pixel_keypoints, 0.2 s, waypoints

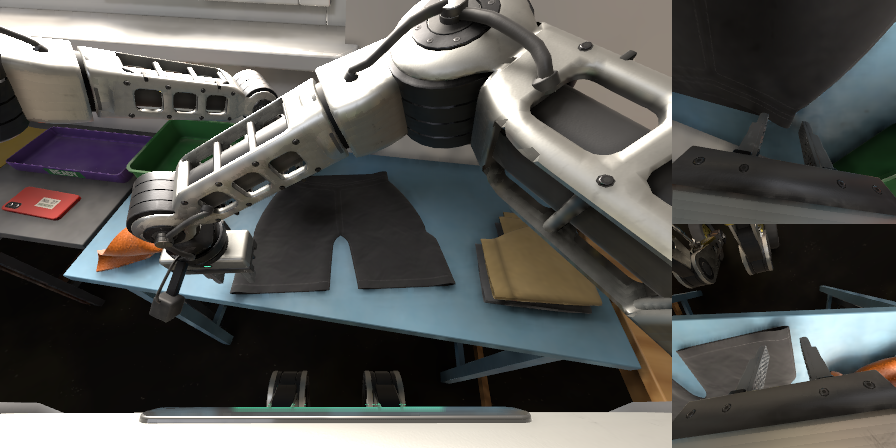R -176 90 446, 0 51 86, -100 3 -2, 44. L -109 -121 595, 9 37 93, -99 9 6, 44. Base. Head 0 54. Camera 1229, 0 -58 -81

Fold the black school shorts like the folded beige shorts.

R372535522418577517382579516 L438374517440427512467424514 B500500500
